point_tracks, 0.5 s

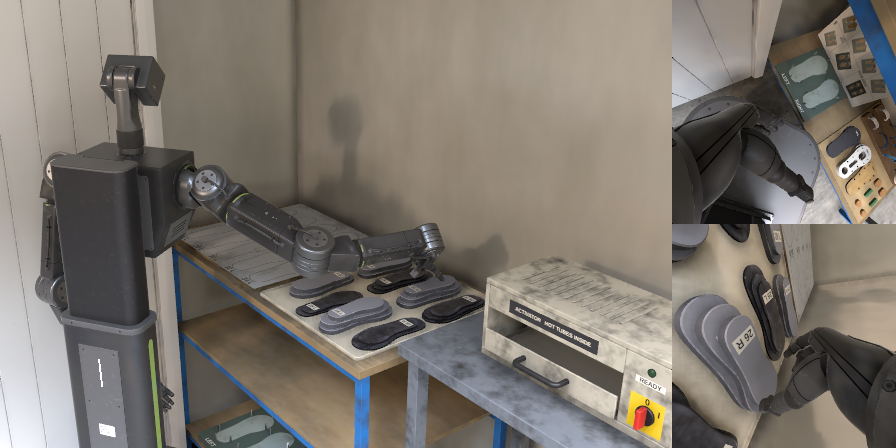R 253 128 2148, 51 62 60, -54 -30 78, 43, tips 13 1 105, 13 77 105, 5 36 62, -8 33 55, -18 33 50. L -485 513 2381, 82 56 -12, 20 -47 -86, 81, tips 13 10 103, 18 -89 104, 3 -90 105, -10 -90 102, -24 -88 86. Base. Camera 1804, 0 -93 -36
0: (409.8, 244.1, 2.076)
1: (438.2, 275.7, 2.123)
2: (423.1, 267.4, 2.172)
3: (0.013, 0.001, 0.105)
4: (0.013, 0.077, 0.105)
5: (0.005, 0.036, 0.062)
6: (-0.008, 0.033, 0.055)
7: (-0.018, 0.033, 0.050)
10: (137.2, 374.2, 2.395)
11: (170.0, 393.1, 2.338)
12: (169.0, 403.0, 2.424)
13: (0.013, 0.010, 0.103)
14: (0.018, -0.089, 0.104)
15: (0.003, -0.090, 0.105)
16: (-0.010, -0.090, 0.102)
17: (-0.024, -0.088, 0.086)
base: (0.000, 0.000, 0.000)

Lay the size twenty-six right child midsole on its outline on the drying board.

0: (409.0, 256.4, 2.089)
1: (437.3, 287.2, 2.137)
2: (422.4, 278.9, 2.185)
4: (0.013, 0.074, 0.105)
5: (0.005, 0.036, 0.063)
6: (-0.008, 0.033, 0.056)
10: (137.1, 374.3, 2.395)
11: (170.0, 393.1, 2.338)
12: (169.1, 403.1, 2.424)
16: (-0.011, -0.090, 0.102)
